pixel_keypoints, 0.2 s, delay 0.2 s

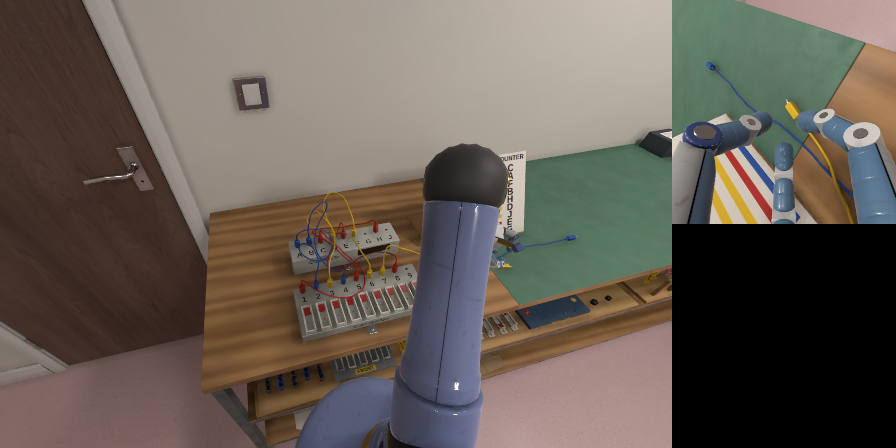R 445 76 809, 71 44 55, -69 59 42, 26, tips 0 -21 147, 19 11 147, -18 10 147. Base. Head -15 44. Camera 1509, 0 -72 -69

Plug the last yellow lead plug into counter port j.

R649528567674546564659559562m500500500 B500500500
